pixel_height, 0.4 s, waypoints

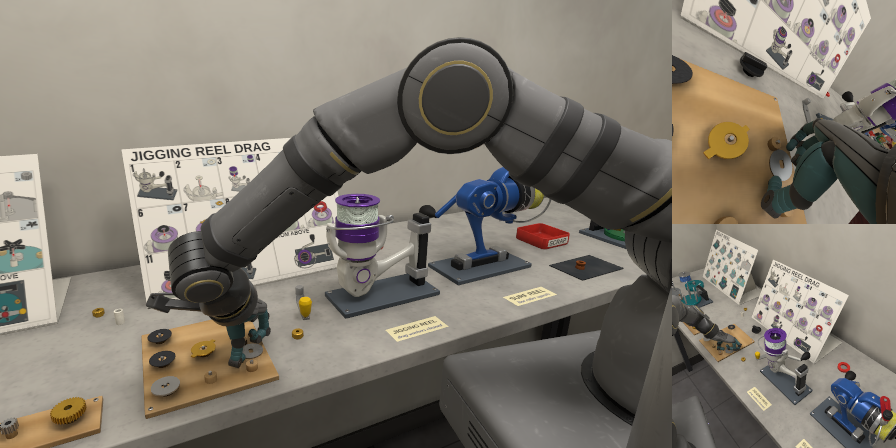R -129 385 532, 0 100 0, 33 0 94, 25, tips 13 13 90, 13 65 91, 5 37 62. Base. Camera 390, 0 33 95, 100 1 0

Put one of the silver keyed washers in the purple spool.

R250352005500500500494t501503501i500494500m500500500
